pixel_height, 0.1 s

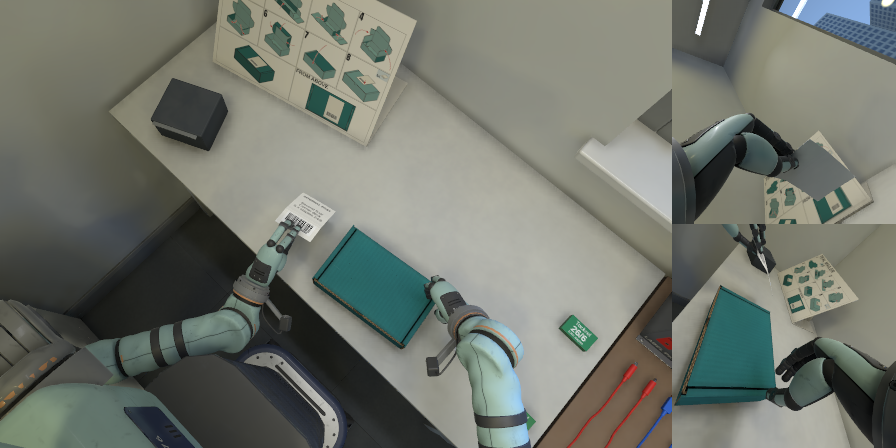R 184 928 130, 0 100 2, -28 -2 96, 20, tips 12 23 104, 17 56 105, 3 55 105. L -71 900 260, 47 37 80, -12 93 -36, 0, tips 13 -33 105, 18 -42 106, 4 -44 105. Base. Camera 1058, 1 96 29, 100 -1 0

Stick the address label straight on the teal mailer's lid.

R434303130500500500501t500500500i500500500m500500500 L310243157501503499500t502494498i500504498m500501500 B500500500
